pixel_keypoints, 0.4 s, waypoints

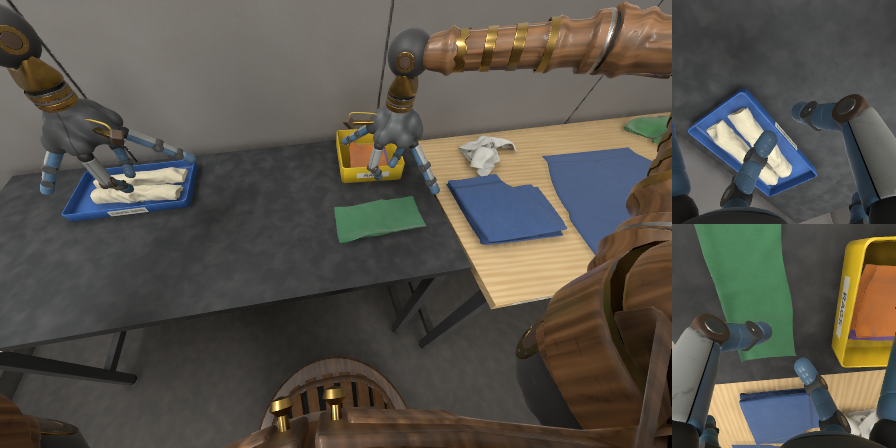R 138 -154 717, 0 58 81, 66 -61 44, 43, tips 0 -32 179, 146 0 158, 0 31 179, -146 0 158. L -483 -105 600, 0 59 81, 34 76 -55, 30, tips 0 25 179, 146 0 157, 0 -25 179, -146 0 158. Base. Head -10 54. Camera 649, 0 -58 -81

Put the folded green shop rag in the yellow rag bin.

R555393513536450519558439504t500500500i500500500m500500500 L252364500291444497293420503t500501500i499500500m500500500r500500500 B500500500
